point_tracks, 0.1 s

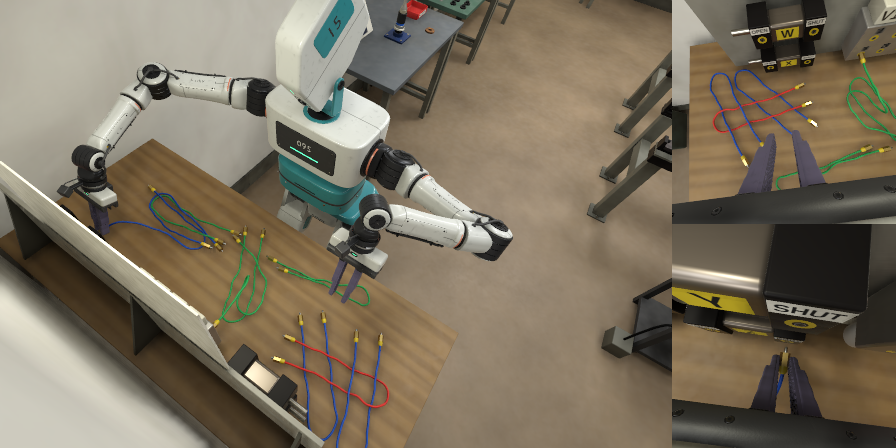R -735 14 1161, -26 74 62, -83 -50 25, 15. L 9 173 924, -28 76 58, -83 -50 26, 26. Base. Camera 1095, 9 -57 -82
0: (95.4, 197.6, 1.087)
1: (104.7, 230.3, 1.157)
2: (97.3, 224.7, 1.166)
10: (353.4, 258.1, 0.855)
11: (331.0, 287.2, 0.930)
12: (346.1, 297.2, 0.919)
base: (0.000, 0.000, 0.000)

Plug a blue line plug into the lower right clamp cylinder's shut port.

0: (91.5, 199.9, 1.079)
1: (99.4, 231.5, 1.151)
2: (95.0, 228.2, 1.156)
